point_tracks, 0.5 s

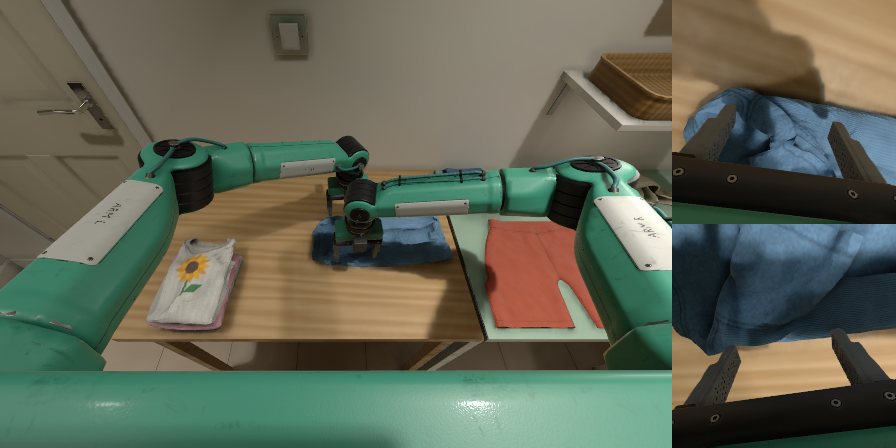R 53 78 737, -1 61 79, 100 -4 4, 90. L 34 -43 829, 0 60 80, 99 -8 7, 91. Base. Head 0 53. Camera 692, 0 -60 -80
0: (358.1, 225.2, 0.642)
1: (334.5, 252.9, 0.735)
2: (375.1, 251.2, 0.739)
10: (347.8, 180.4, 0.732)
11: (364.2, 207.5, 0.832)
12: (327.9, 210.4, 0.825)
base: (0.000, 0.000, 0.000)
head: (-0.001, 0.921)

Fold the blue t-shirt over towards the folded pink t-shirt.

0: (340.6, 224.4, 0.639)
1: (325.4, 252.6, 0.733)
2: (355.5, 249.4, 0.738)
10: (334.6, 181.3, 0.726)
11: (348.8, 209.9, 0.822)
12: (321.8, 211.2, 0.820)
head: (-0.003, 0.921)
